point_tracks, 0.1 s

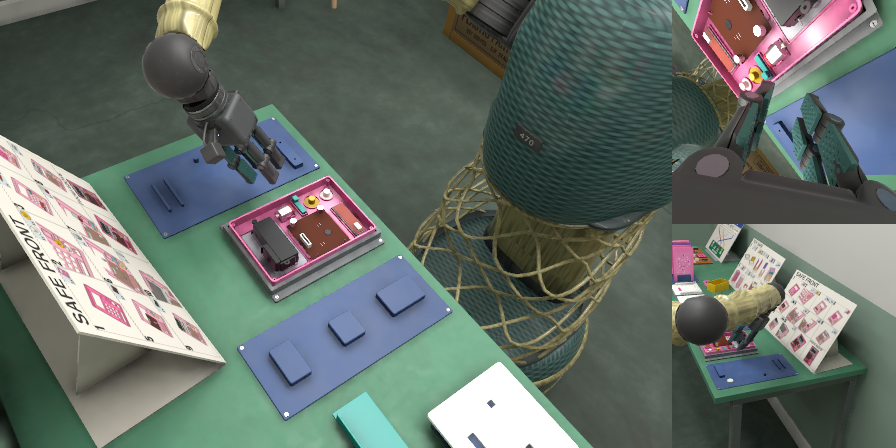R -122 -96 991, 41 51 76, -86 -5 50, 33. Camera 799, 8 -62 -78
0: (220.1, 117.8, 0.901)
1: (273.7, 164.5, 0.978)
2: (248.0, 164.6, 1.005)

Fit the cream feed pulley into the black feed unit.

0: (210.1, 109.3, 0.925)
1: (269.4, 154.8, 0.990)
2: (249.8, 151.5, 1.026)
